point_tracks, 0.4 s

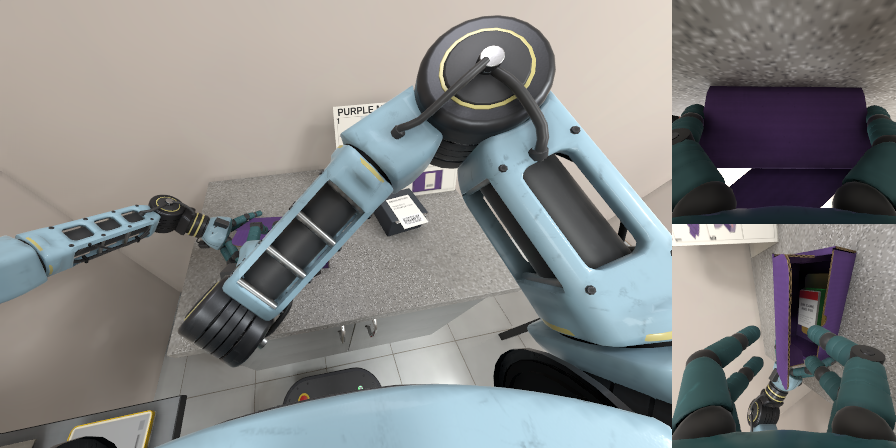R -120 43 444, -5 -25 97, 4 97 25, 45, tips 19 -31 131, 19 31 131, -19 31 132, -19 -31 131. L -225 57 632, 76 36 54, -6 -79 61, 112, tips 19 82 121, 19 -79 122, -19 -89 117, -19 95 112. Base. Camera 571, 0 -61 -79
0: (257.1, 272.8, 0.328)
1: (272.3, 228.9, 0.435)
2: (276.0, 260.0, 0.452)
3: (0.019, -0.031, 0.131)
4: (0.019, 0.031, 0.131)
5: (-0.019, 0.031, 0.132)
6: (-0.019, -0.031, 0.131)
10: (209.9, 228.4, 0.567)
11: (258.6, 224.7, 0.672)
12: (251.1, 264.3, 0.591)
13: (0.019, 0.082, 0.121)
14: (0.019, -0.079, 0.122)
15: (-0.019, -0.089, 0.117)
16: (-0.019, 0.095, 0.112)
base: (0.000, 0.000, 0.000)

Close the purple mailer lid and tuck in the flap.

0: (260.8, 278.7, 0.347)
1: (274.0, 230.3, 0.449)
2: (278.1, 259.0, 0.471)
3: (0.019, -0.030, 0.131)
5: (-0.019, 0.032, 0.132)
10: (210.6, 229.9, 0.572)
11: (258.9, 225.9, 0.676)
12: (251.7, 265.2, 0.595)
13: (0.019, 0.077, 0.124)
14: (0.019, -0.073, 0.126)
15: (-0.019, -0.083, 0.121)
16: (-0.019, 0.088, 0.118)
